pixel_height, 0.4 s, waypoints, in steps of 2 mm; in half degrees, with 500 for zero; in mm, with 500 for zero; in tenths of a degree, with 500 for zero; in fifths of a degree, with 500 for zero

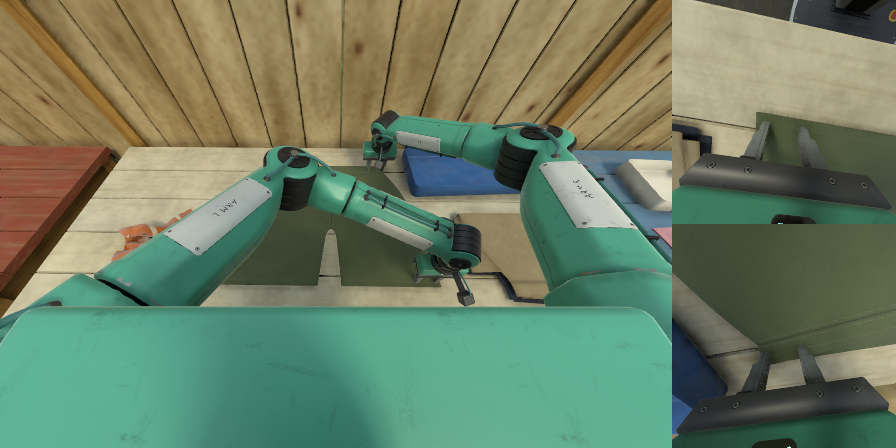R 151 620 646, 1 98 21, -100 0 1, 42. L 257 622 205, 1 100 0, -100 1 1, 42. Base. Head 0 58. Camera 1437, 0 85 53, 100 0 0

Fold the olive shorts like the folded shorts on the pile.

R374166407500500500494 L425278406500500500494 B500500500 E500500
